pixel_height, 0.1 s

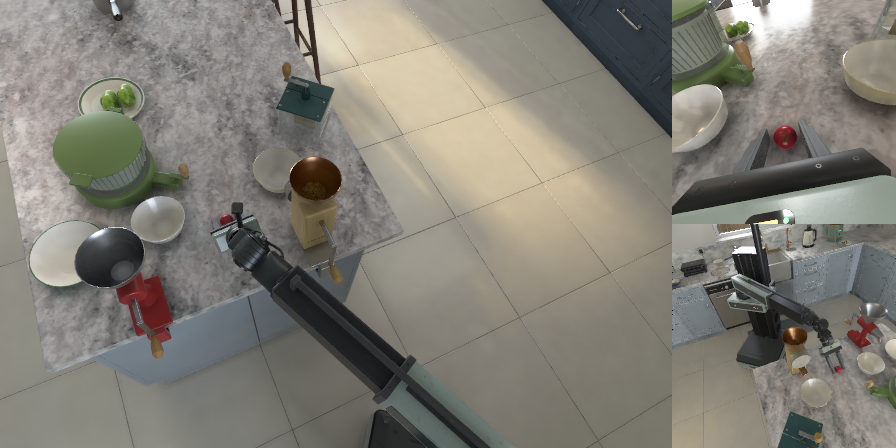R -194 1076 560, -36 66 65, 87 -1 49, 50. Camera 1097, 8 88 46, 100 -9 0

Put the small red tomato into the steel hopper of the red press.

R225219021500500500496
